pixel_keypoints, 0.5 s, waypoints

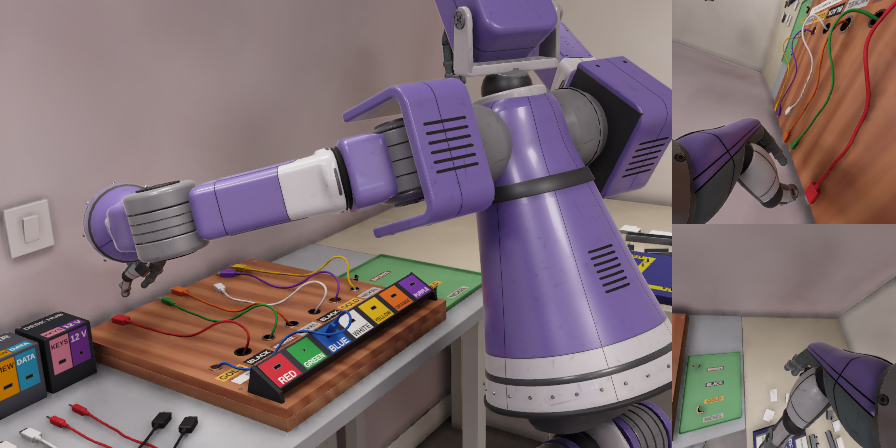R 267 -329 1750, 13 97 -19, -19 21 96, 96, tips 15 -12 123, 21 106 124, 4 106 125, -13 107 122. L -364 114 1488, -43 70 57, -57 27 -77, 17, tips 15 -24 124, 15 -69 125, 6 -44 74, -10 -40 66. Base. Camera 645, -5 -96 -29

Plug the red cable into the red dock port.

R613193500t500500500 L307555519275620517292608520t500500500i500500500m500500500r500499499 B500500500
